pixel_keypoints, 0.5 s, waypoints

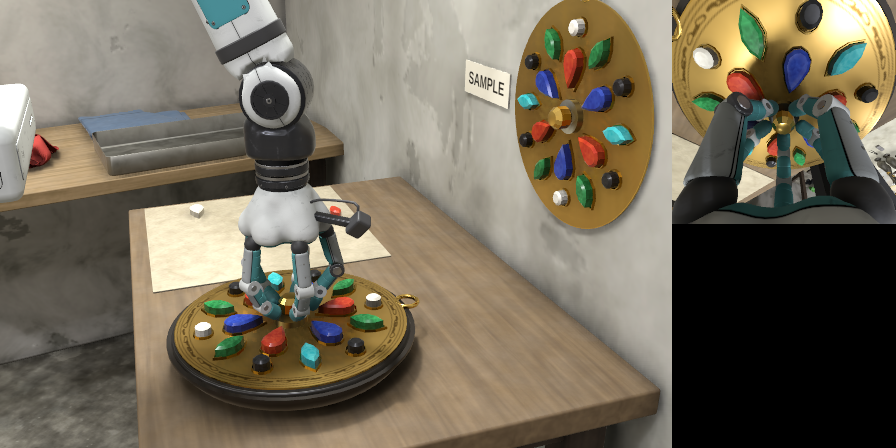R -55 92 840, 3 93 38, -100 6 -6, 32, tips 0 -25 146, 22 -7 146, 14 19 146, -14 19 146, -23 -8 146. Base. Camera 470, -3 -92 -38

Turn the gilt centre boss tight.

R448471499472600515433622482t500499500i502499501m501502501r500501501l498499501 B500501500
